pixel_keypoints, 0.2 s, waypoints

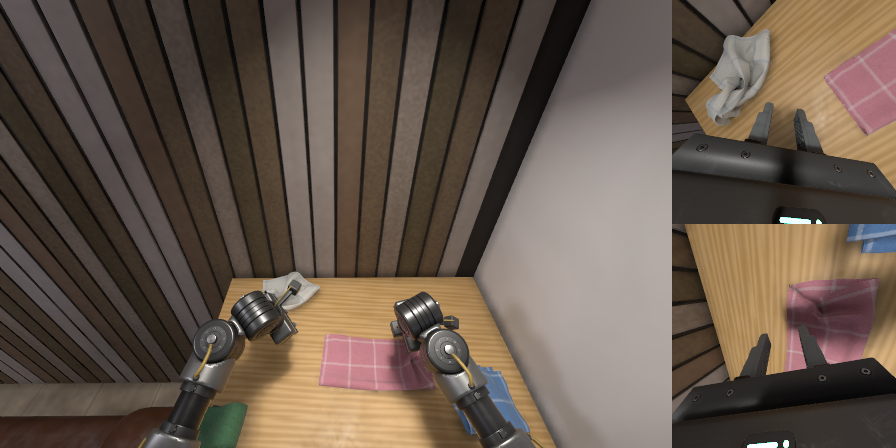R 182 281 769, 9 48 87, 20 85 -49, 40. L -128 251 772, 14 34 93, 60 72 -36, 30. Base. Head 0 38. Camera 1610, 0 -79 -62

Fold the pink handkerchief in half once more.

R571655491557650492570682496 L424640488447653492435631490 B500500500
